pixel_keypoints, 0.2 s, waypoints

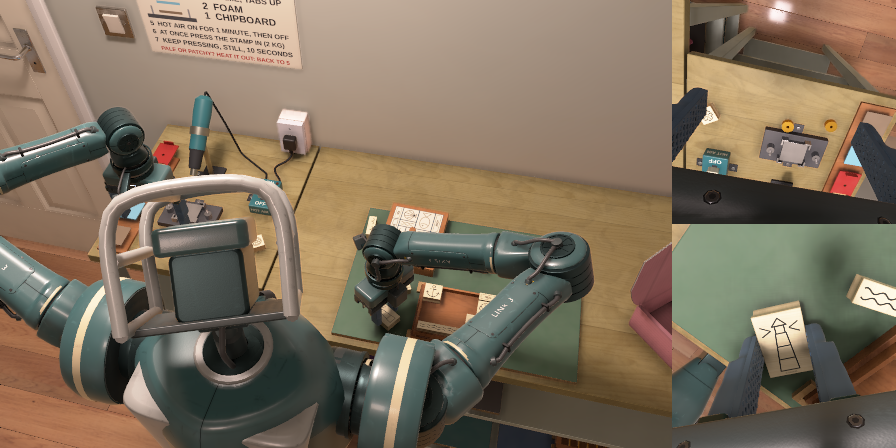R 95 171 1348, 6 64 77, 74 -55 39, 33. L -334 -16 1275, 6 64 77, -96 -17 22, 110. Base. Camera 1183, -6 -64 -77

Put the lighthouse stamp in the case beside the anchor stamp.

R547568490539634491556611490 B500500500
